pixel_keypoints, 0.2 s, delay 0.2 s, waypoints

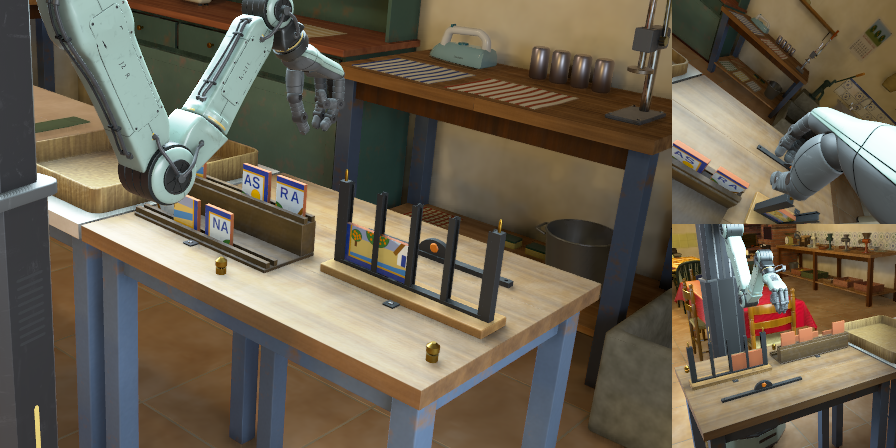R -45 -193 1758, 1 93 36, 68 -27 68, 25, tips 19 34 148, 30 77 150, 8 78 150, -13 48 79. Base. Camera 718, 7 -93 -35

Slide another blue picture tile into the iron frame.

R436241534429336533447328534t500499500i500500499r500500500 B500500500
